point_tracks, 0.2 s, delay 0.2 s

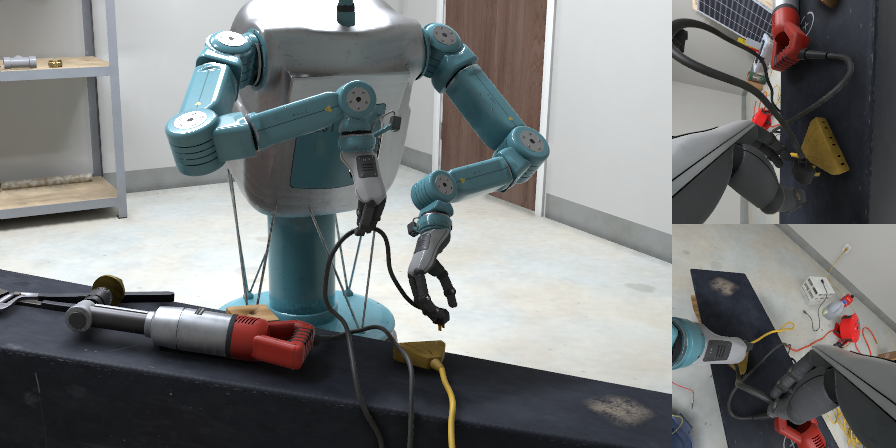R 51 3 1695, -12 78 62, 26 62 -74, 4, tips 14 32 126, 21 50 125, 2 52 127. L 195 151 1738, 43 90 2, 61 -30 74, 42, tips 15 -18 125, 21 -76 126, 4 -75 125. Camera 1101, 0 -96 -27
0: (373.2, 169.8, 1.620)
1: (361.8, 220.4, 1.703)
2: (365.6, 228.8, 1.686)
3: (0.014, 0.032, 0.126)
4: (0.021, 0.050, 0.125)
5: (0.002, 0.052, 0.127)
10: (413.8, 246.2, 1.736)
11: (450.5, 299.5, 1.761)
12: (432.7, 311.8, 1.715)
13: (0.015, -0.018, 0.125)
14: (0.021, -0.076, 0.126)
15: (0.004, -0.075, 0.125)

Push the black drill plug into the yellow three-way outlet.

0: (373.1, 169.5, 1.620)
1: (362.1, 220.7, 1.702)
2: (365.2, 227.7, 1.687)
3: (0.019, 0.066, 0.112)
4: (0.019, 0.033, 0.117)
5: (0.005, 0.039, 0.120)
10: (410.3, 251.0, 1.745)
11: (445.6, 305.0, 1.763)
12: (432.8, 314.2, 1.730)
13: (0.015, -0.027, 0.123)
14: (0.021, -0.069, 0.125)
15: (0.004, -0.072, 0.125)
